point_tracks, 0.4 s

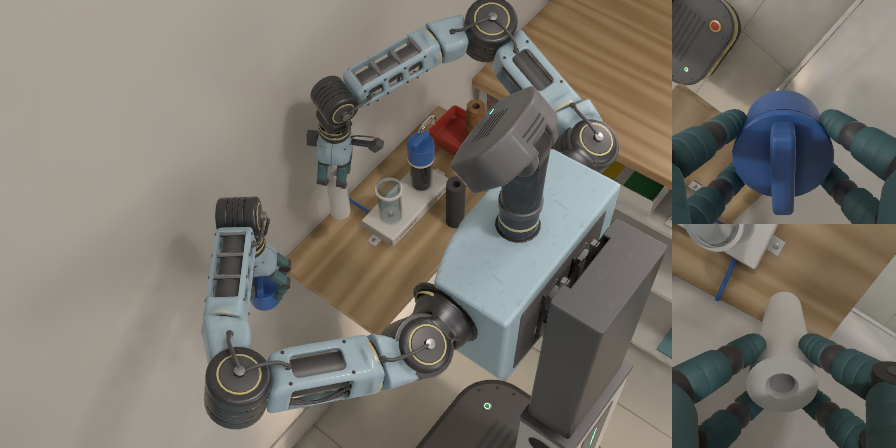R -1 -97 1705, 1 54 84, -17 83 -54, 18, tips 19 -18 130, 19 16 131, -19 16 130, -19 -18 130. L -135 115 1581, 10 57 81, -100 5 8, 41, tips 19 28 131, 19 -29 131, -19 -29 131, -19 28 131. Base. Camera 2407, -10 -57 -82
0: (333.9, 135.8, 1.605)
1: (336.1, 166.4, 1.716)
2: (332.8, 181.7, 1.695)
3: (0.019, -0.018, 0.130)
4: (0.019, 0.016, 0.131)
5: (-0.019, 0.016, 0.130)
6: (-0.019, -0.018, 0.130)
10: (249.4, 249.9, 1.483)
11: (244.6, 286.6, 1.584)
12: (277.8, 285.0, 1.578)
13: (0.019, 0.028, 0.131)
14: (0.019, -0.029, 0.131)
15: (-0.019, -0.029, 0.131)
16: (-0.019, 0.028, 0.131)
base: (0.000, 0.000, 0.000)

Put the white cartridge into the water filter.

0: (381.3, 98.7, 1.595)
1: (377.8, 136.4, 1.700)
2: (380.8, 145.3, 1.687)
3: (0.019, -0.007, 0.126)
4: (0.019, -0.003, 0.123)
5: (-0.019, -0.002, 0.123)
6: (-0.019, 0.001, 0.123)
10: (249.6, 249.8, 1.483)
11: (248.7, 286.3, 1.583)
12: (273.8, 285.1, 1.579)
13: (0.019, 0.014, 0.128)
14: (0.021, -0.005, 0.124)
15: (-0.017, -0.006, 0.124)
16: (-0.017, 0.005, 0.124)
